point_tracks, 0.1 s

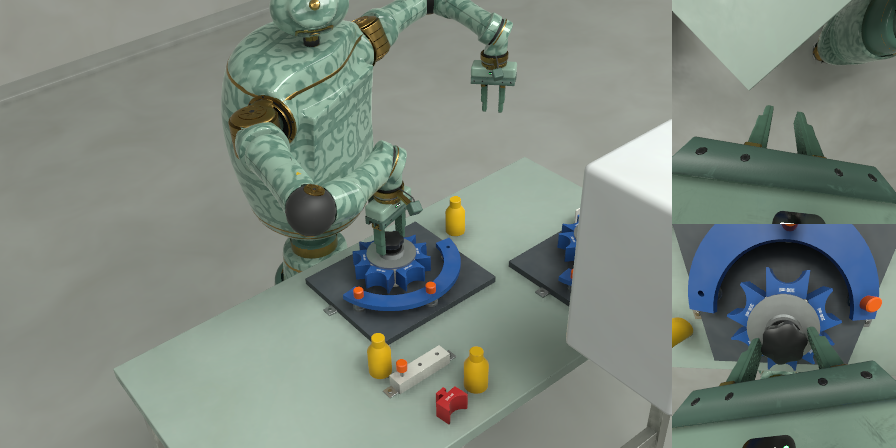R 122 37 1869, 8 80 60, -62 51 -60, 63. L 410 -307 2195, 8 81 58, -96 -10 27, 30. Base. Camera 1244, -8 -80 -59
0: (387.3, 195.6, 1.797)
1: (400.4, 229.9, 1.893)
2: (378.8, 249.4, 1.844)
10: (493.1, 63.4, 2.125)
11: (482.1, 104.9, 2.202)
12: (501.5, 106.1, 2.188)
base: (0.000, 0.000, 0.000)

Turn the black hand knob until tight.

0: (387.1, 195.2, 1.797)
1: (400.2, 229.6, 1.893)
2: (378.5, 249.0, 1.844)
10: (493.0, 63.3, 2.125)
11: (482.0, 104.9, 2.202)
12: (501.4, 106.1, 2.188)
